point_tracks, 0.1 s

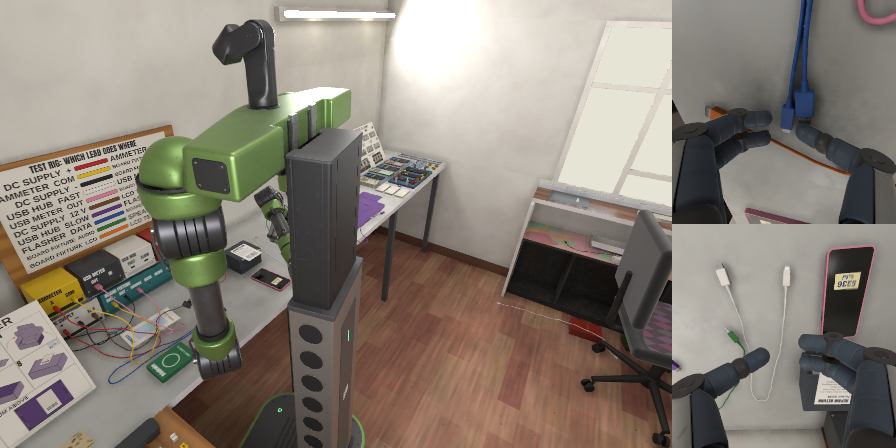R -230 66 1525, -2 86 50, -49 43 -76, 28, tips 0 -23 129, 12 22 130, -12 22 130. L -432 336 1296, 19 89 42, -75 -15 64, 23, tips 0 20 130, 12 -20 130, -12 -20 131. Base. Camera 1757, 2 -86 -50
0: (279.0, 213.6, 1.465)
1: (284.0, 236.0, 1.543)
2: (277.1, 241.2, 1.507)
3: (0.000, -0.023, 0.129)
4: (0.012, 0.022, 0.130)
5: (-0.012, 0.022, 0.130)
10: (203.1, 289.5, 1.245)
11: (211.4, 314.7, 1.310)
12: (217.8, 318.5, 1.282)
13: (0.000, 0.020, 0.130)
14: (0.012, -0.020, 0.130)
15: (-0.012, -0.020, 0.131)
base: (0.000, 0.000, 0.000)

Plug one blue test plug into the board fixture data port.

4: (0.012, 0.023, 0.130)
10: (201.0, 293.2, 1.230)
11: (207.7, 316.9, 1.301)
12: (214.4, 321.7, 1.275)
14: (0.012, -0.020, 0.131)
